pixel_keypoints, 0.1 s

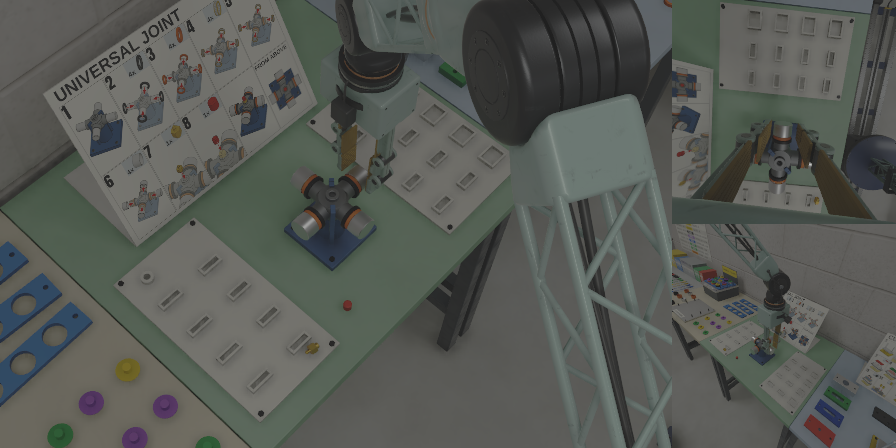R 40 -90 1497, -3 51 86, 71 62 -34, 50. Base. Camera 1359, 3 -51 -86

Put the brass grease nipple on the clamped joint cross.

R523356469506403473533449470 B500500500
